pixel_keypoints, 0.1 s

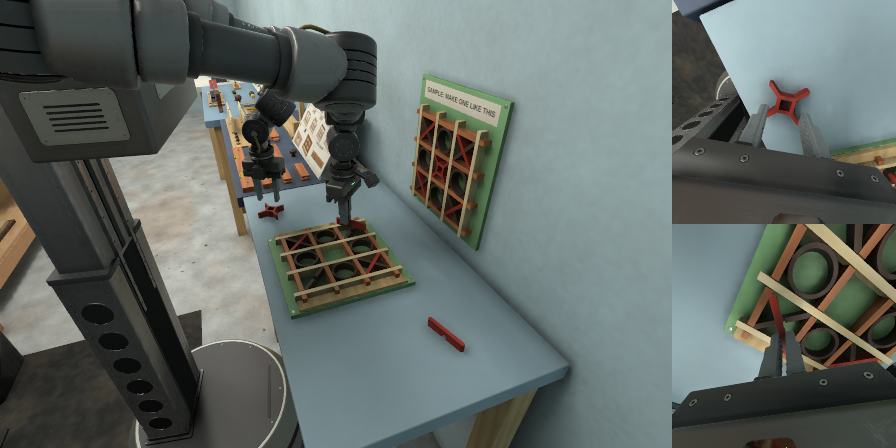R 25 -16 919, 5 83 55, -44 51 -74, 7. L -201 -82 1040, 3 83 55, 98 9 -18, 42. Base. Camera 563, -3 -83 -55

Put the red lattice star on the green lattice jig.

R507429501509488497507492504 L426404503 B500500500
